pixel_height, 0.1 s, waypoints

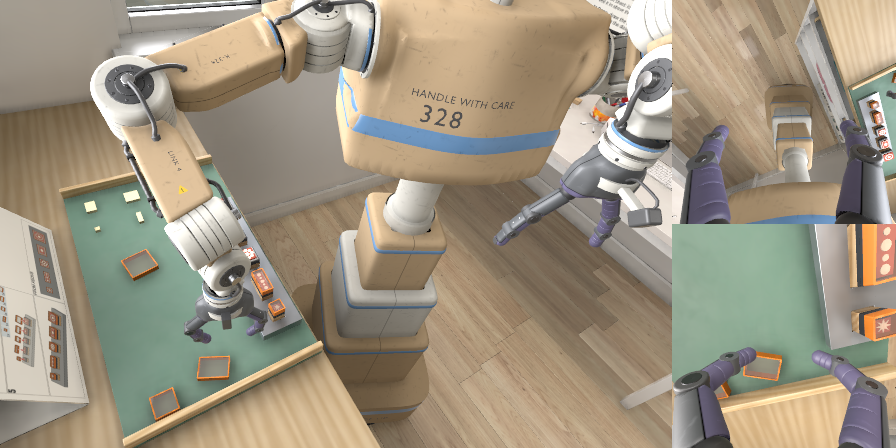R -93 712 345, 1 100 1, 97 -1 25, 62, tips 0 -39 140, 0 39 140. L 362 381 361, 0 100 0, -100 0 -10, 126, tips 0 75 146, 0 -74 147. Base. Camera 767, 11 74 67, 99 -15 0

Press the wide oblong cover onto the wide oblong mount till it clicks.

R213363037499516501501t500499500i500500500 L551237386500500500500
